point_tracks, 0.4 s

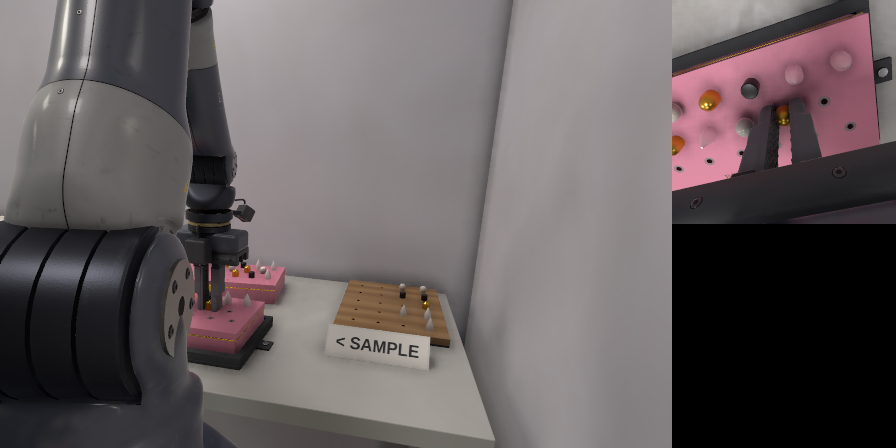R -204 127 608, -6 98 20, 98 9 -15, 12. Base. Camera 1174, 6 -98 -19
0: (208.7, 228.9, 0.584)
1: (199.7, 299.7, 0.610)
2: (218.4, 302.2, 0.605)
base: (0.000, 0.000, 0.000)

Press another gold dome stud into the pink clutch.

0: (208.9, 226.6, 0.583)
1: (203.5, 298.1, 0.609)
2: (215.0, 299.7, 0.606)
